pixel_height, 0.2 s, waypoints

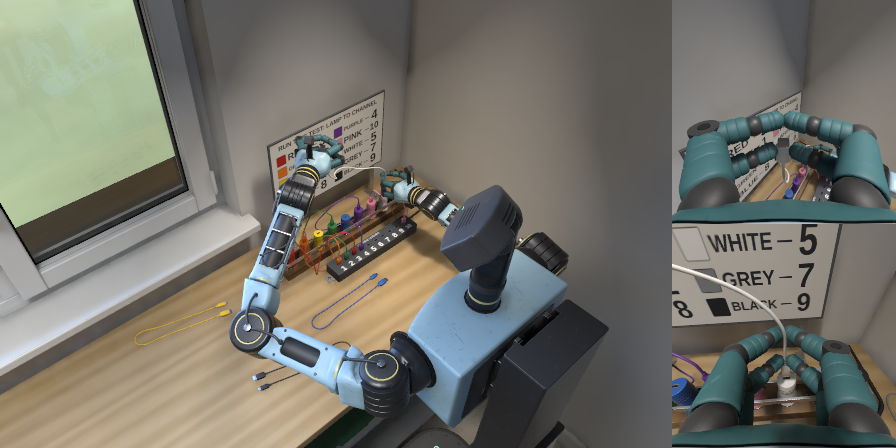R 137 1137 1348, -59 21 78, 80 3 60, 0, tips 19 -4 131, 19 6 131, -19 9 131, -19 -7 131. L -43 823 1131, 26 0 97, 97 0 -26, 0, tips 19 6 108, 19 -7 108, -19 -14 109, -19 13 109. Base. Camera 1294, -1 70 71, 100 2 0

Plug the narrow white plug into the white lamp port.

R384180149499500500501t500510496i500484491m500483492r500517491 L323139471500500500500t500499500i500501499m500502499r500498499 B500500500
